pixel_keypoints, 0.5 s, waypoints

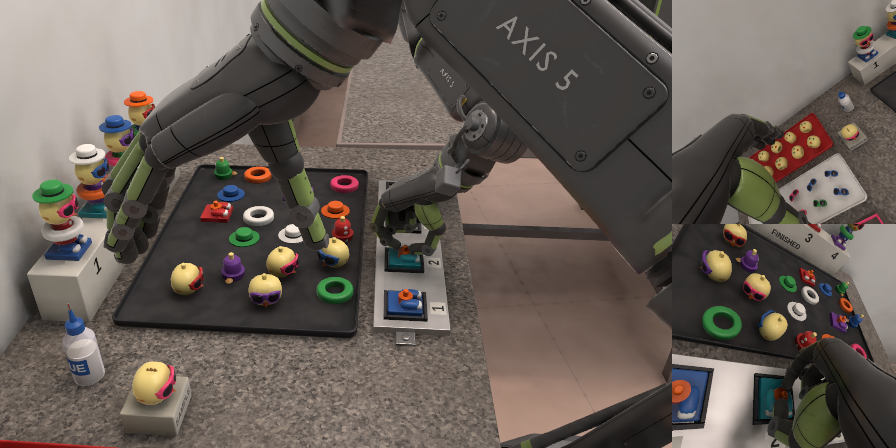R 98 40 880, 1 87 50, -86 -25 45, 5, tips 18 32 107, 19 59 108, 6 45 63, -10 43 56, -22 42 51. L -73 4 419, 0 84 54, 100 4 -7, 96, tips 15 12 123, 21 -106 124, 4 -106 125, -13 -107 122, -28 -104 102. Base. Camera 530, 0 -84 -54

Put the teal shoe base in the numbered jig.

R571426499579545498556536502t499494501i499508500m500499503r500499502l501499500 L371245501477513500308503500 B500499500
